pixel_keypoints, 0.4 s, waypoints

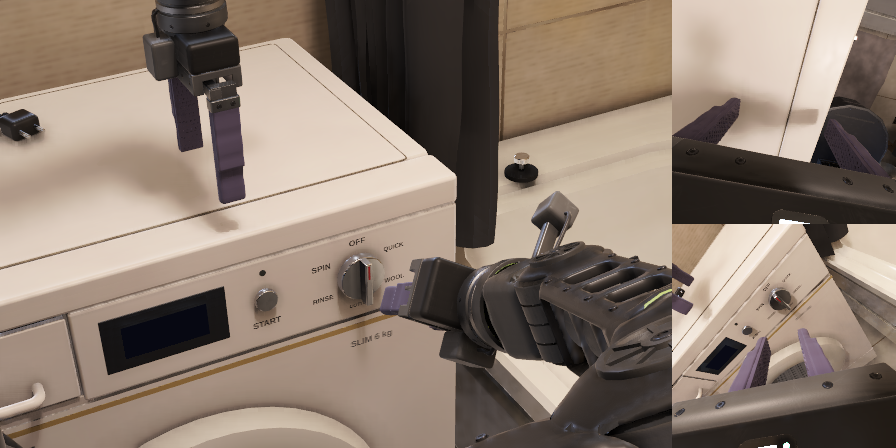R 72 74 981, -33 8 94, 91 30 29, 38. L -123 -60 1090, 5 86 52, 42 45 -79, 110. Camera 1406, -5 -85 -52

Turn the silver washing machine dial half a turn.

R630693580538629562592624567 L360234500397449500353367500
